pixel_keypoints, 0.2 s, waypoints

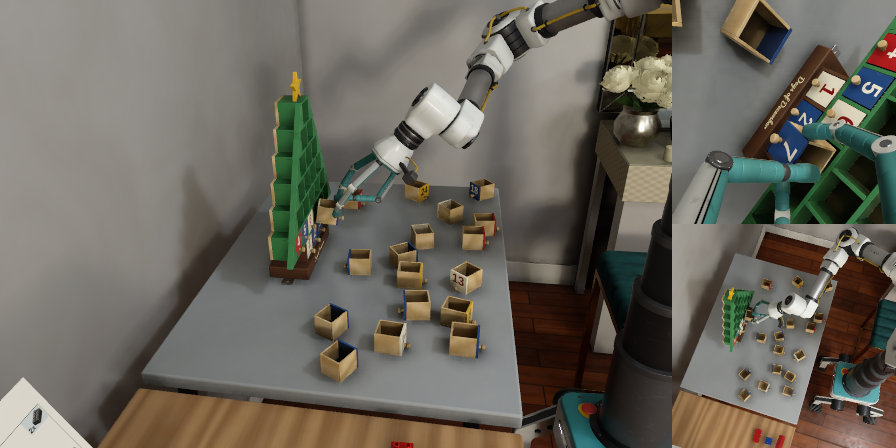R 15 -30 1241, -61 69 40, -79 -56 -24, 44, tips 0 30 179, 26 12 201, -25 12 201. Camera 653, -5 -88 -47

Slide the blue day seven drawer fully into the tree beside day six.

R540421504513488502495469505t500500500i492498498m508498499
